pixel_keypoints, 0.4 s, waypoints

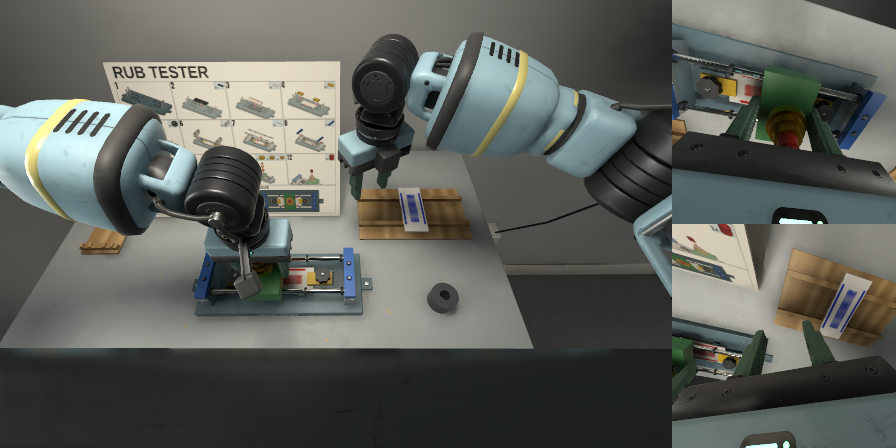R 62 -70 523, 0 56 83, 88 -40 27, 47. L -122 79 482, 0 56 83, -100 0 -1, 58. Base. Head 0 56. Camera 516, 0 -56 -83

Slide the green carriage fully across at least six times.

R539363500 L440511499432567500471567500 B500501500 E500500
